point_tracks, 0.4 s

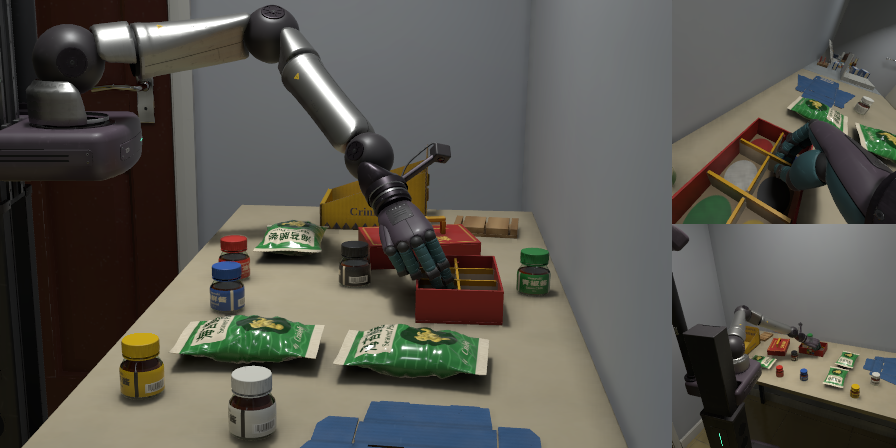R 154 88 1387, 42 90 10, 2 10 -100, 0, tips 15 39 124, 23 54 125, 6 51 125, -10 43 56, -22 42 50. Base. Camera 458, 0 -97 -24
0: (407.3, 208.9, 1.375)
1: (440.4, 282.8, 1.397)
2: (442.3, 285.0, 1.377)
3: (0.015, 0.039, 0.124)
4: (0.023, 0.054, 0.125)
5: (0.006, 0.051, 0.125)
6: (-0.010, 0.043, 0.056)
7: (-0.022, 0.042, 0.050)
base: (0.000, 0.000, 0.000)

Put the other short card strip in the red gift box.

0: (407.5, 204.7, 1.373)
1: (440.4, 278.5, 1.397)
2: (442.6, 281.1, 1.373)
3: (0.015, 0.036, 0.124)
4: (0.023, 0.058, 0.125)
5: (0.007, 0.055, 0.125)
6: (-0.010, 0.043, 0.055)
7: (-0.021, 0.041, 0.051)
